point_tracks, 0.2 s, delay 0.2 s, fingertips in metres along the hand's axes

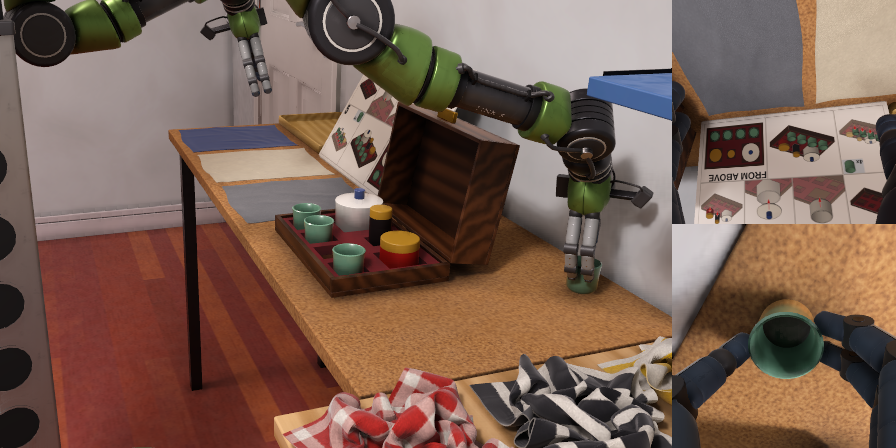R 369 58 1127, 5 94 35, -46 33 -82, 40, tips 0 -29 145, 12 28 146, -12 29 147. L -148 -282 1490, 23 90 37, -10 -35 93, 126, tips 0 75 145, 12 -74 147, -12 -74 147. Base. Camera 1263, 3 -94 -35
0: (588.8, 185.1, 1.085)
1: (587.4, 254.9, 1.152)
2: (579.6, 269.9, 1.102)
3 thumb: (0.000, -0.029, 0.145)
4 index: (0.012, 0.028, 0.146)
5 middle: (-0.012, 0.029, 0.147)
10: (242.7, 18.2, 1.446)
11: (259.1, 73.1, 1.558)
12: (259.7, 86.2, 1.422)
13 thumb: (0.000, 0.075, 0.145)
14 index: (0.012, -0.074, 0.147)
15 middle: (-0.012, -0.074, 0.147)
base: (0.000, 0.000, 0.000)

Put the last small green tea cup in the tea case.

0: (588.7, 180.0, 1.083)
1: (586.4, 252.0, 1.143)
2: (580.6, 263.1, 1.106)
3 thumb: (0.000, -0.019, 0.143)
4 index: (0.012, 0.019, 0.145)
5 middle: (-0.012, 0.018, 0.145)
